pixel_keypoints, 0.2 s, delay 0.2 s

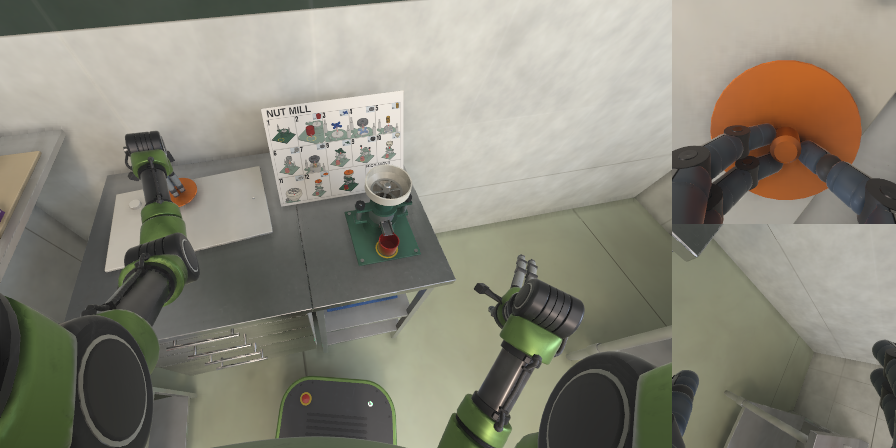R 414 151 702, 42 -21 88, 33 -87 -37, 126, tips 0 -75 146, 12 74 147, -12 74 147. L -513 -115 943, 0 54 84, -64 -64 42, 12, tips 0 18 145, 12 -15 146, -12 -7 146. Base. Camera 778, 0 -55 -84

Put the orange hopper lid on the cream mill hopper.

R676627500655627500688555500t500500500i500500500m500500500 L319399484338438483340444489t500495499i500506498m500506498 B500500500
